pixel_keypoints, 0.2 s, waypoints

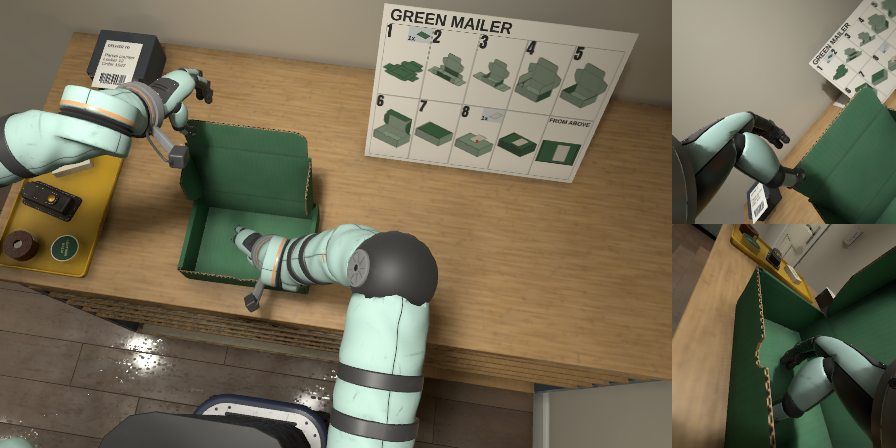R -154 61 975, -2 34 94, -68 -70 24, 59, tips 13 2 104, 18 73 105, 4 74 105. L -199 -158 743, 10 21 97, -31 94 -18, 40, tips 13 -15 104, 17 -67 105, 3 -69 105. Base. Camera 950, 0 -35 -94

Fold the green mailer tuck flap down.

R411519512432570511408529510t500502501i500501500m500501501 L360286534377373530393310530t500507500i500496500m500499500 B500500500
